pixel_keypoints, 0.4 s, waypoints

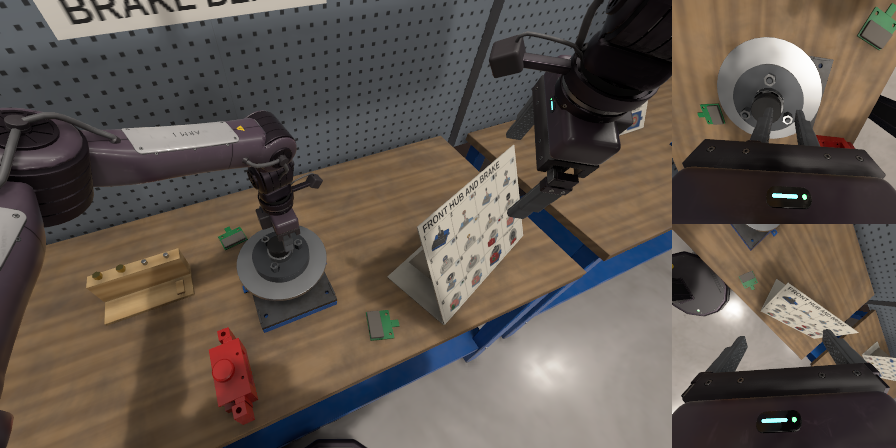R 234 -71 402, 0 38 92, 19 -91 38, 110. L -118 37 731, 0 63 77, 44 69 -57, 32. Base. Head 0 50. Camera 787, 0 -63 -77

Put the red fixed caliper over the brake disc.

R750310497682483498679356498 L414532420441593430411565432 B500500500
